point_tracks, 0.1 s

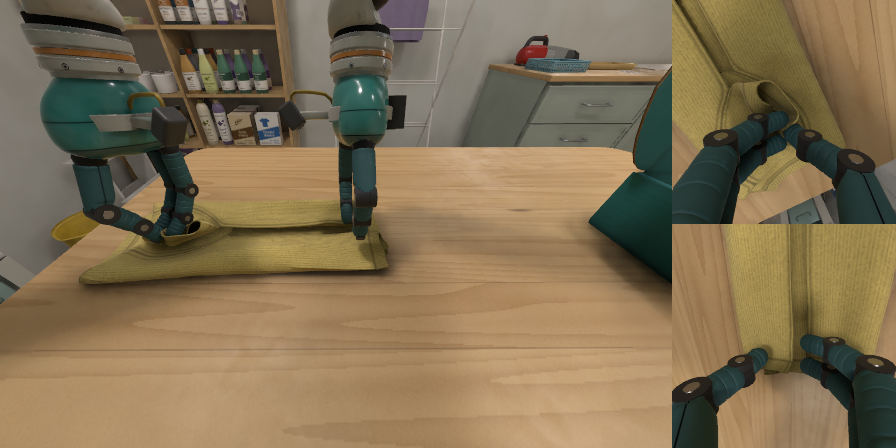R 27 -7 278, 2 92 39, -4 -39 92, 28, tips 0 -23 145, 12 22 146, -12 22 146. L -205 3 263, -5 85 52, -44 45 -78, 0, tips 0 8 145, 12 -4 147, -12 -4 146. Base. Head 0 40. Camera 209, 0 -77 -64
0: (358.8, 109.3, 0.231)
1: (359.4, 225.1, 0.256)
2: (354.4, 210.9, 0.300)
3: (0.000, -0.023, 0.145)
4: (0.012, 0.022, 0.146)
5: (-0.012, 0.022, 0.146)
10: (112.8, 112.5, 0.201)
11: (151.5, 229.7, 0.256)
12: (169.2, 221.9, 0.271)
13: (0.000, 0.008, 0.145)
14: (0.012, -0.004, 0.147)
15: (-0.012, -0.004, 0.146)
base: (0.000, 0.000, 0.000)
head: (0.000, 0.698)

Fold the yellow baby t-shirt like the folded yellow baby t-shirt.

0: (360.0, 105.6, 0.228)
1: (359.9, 223.0, 0.254)
2: (355.8, 208.4, 0.298)
4: (0.012, 0.022, 0.147)
10: (124.6, 111.6, 0.206)
11: (136.3, 234.1, 0.242)
12: (177.8, 219.0, 0.280)
13: (0.000, 0.023, 0.146)
14: (0.012, -0.022, 0.147)
15: (-0.012, -0.022, 0.147)
